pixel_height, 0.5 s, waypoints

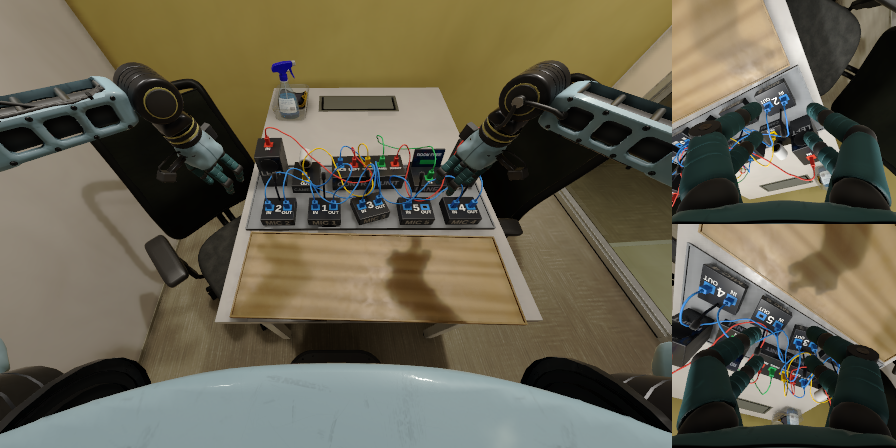R 278 410 384, -8 99 12, -84 0 -55, 46, tips 19 -31 131, 19 31 131, -19 32 131, -19 -32 131. L -265 412 390, 7 99 16, -89 -1 46, 46, tips 19 31 131, 19 -31 131, -19 -32 131, -19 31 131. Base. Head 0 57. Camera 687, 0 84 54, 100 0 0

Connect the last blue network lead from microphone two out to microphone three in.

R509192285488488491501t500500500i500500500m500500500r500500500 L181191285485524509501t500500500i500500500m500500500r500500500 B500500500
